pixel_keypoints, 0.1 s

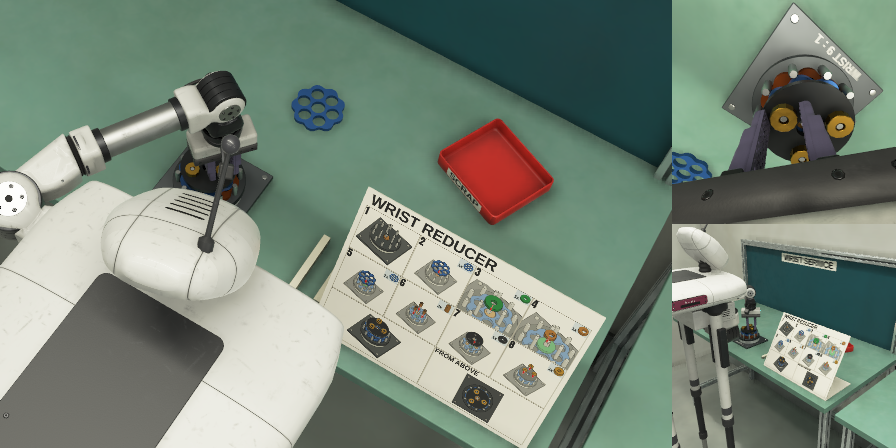R -199 -96 1962, -7 47 88, -93 28 -23, 31. Base. Camera 1791, 7 -47 -88

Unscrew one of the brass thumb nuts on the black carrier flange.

R386362500401422497373414504 B500500500
